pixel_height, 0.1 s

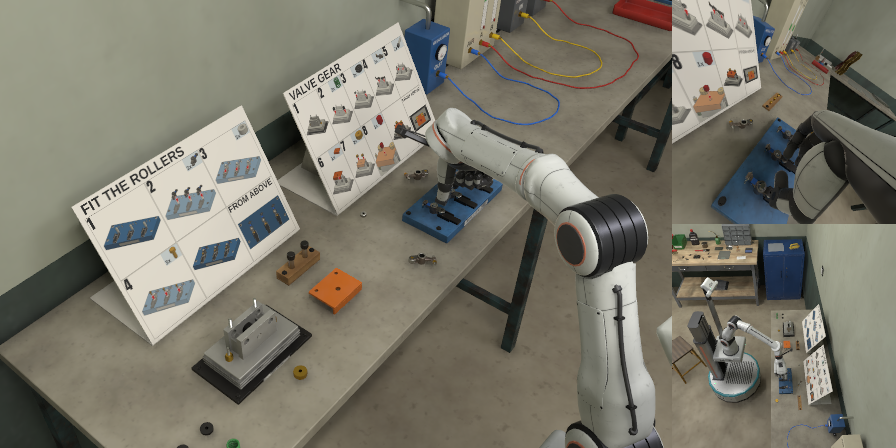R 259 1043 1267, -7 100 6, 56 -1 83, 12, tips 24 43 155, 25 91 156, 9 62 102, -14 57 91, -31 57 80. Base. Camera 1099, 0 67 75, 100 0 0

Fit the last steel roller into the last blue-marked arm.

R429193061500490500501t500499500i500500500m500500503r500500502l500500502 B500500500
